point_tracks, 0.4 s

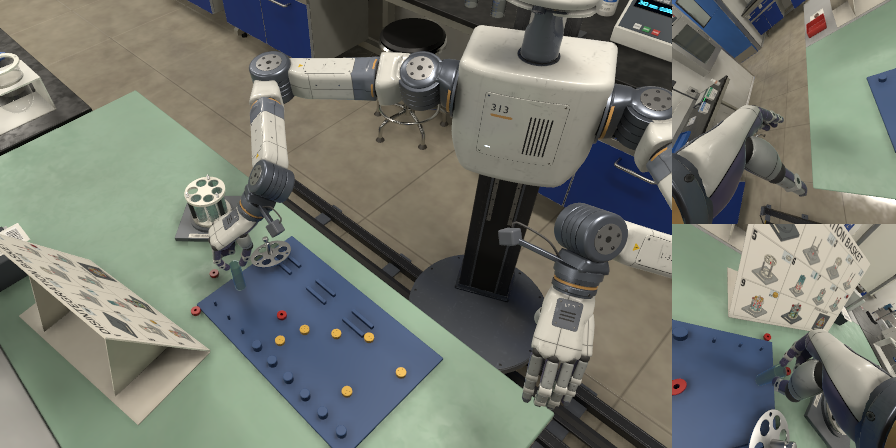R -219 85 1181, 1 68 73, -95 23 -21, 9, tips 15 30 124, 16 64 125, 6 43 68, -9 40 60, -21 40 54. L 308 211 838, 6 67 74, 36 -70 61, 96, tips 15 12 123, 21 -106 124, 4 -106 125, -13 -107 122, -28 -104 102. Base. Camera 1008, -6 -67 -74
0: (224.7, 224.3, 1.094)
1: (239.9, 260.7, 1.184)
2: (226.8, 264.0, 1.178)
3: (0.015, 0.030, 0.124)
4: (0.016, 0.064, 0.125)
5: (0.006, 0.043, 0.068)
6: (-0.009, 0.040, 0.060)
7: (-0.021, 0.040, 0.054)
10: (555.3, 318.8, 0.749)
11: (541.5, 330.1, 0.873)
12: (530.8, 395.2, 0.802)
13: (0.015, 0.012, 0.123)
14: (0.021, -0.106, 0.124)
15: (0.004, -0.106, 0.125)
16: (-0.013, -0.107, 0.122)
17: (-0.028, -0.104, 0.102)
base: (0.000, 0.000, 0.000)

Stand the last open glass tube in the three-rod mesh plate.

0: (220.0, 210.3, 1.068)
1: (233.9, 249.0, 1.157)
2: (224.5, 251.3, 1.153)
3: (0.016, 0.042, 0.121)
4: (0.017, 0.054, 0.122)
5: (0.007, 0.043, 0.064)
6: (-0.010, 0.041, 0.057)
7: (-0.021, 0.041, 0.053)
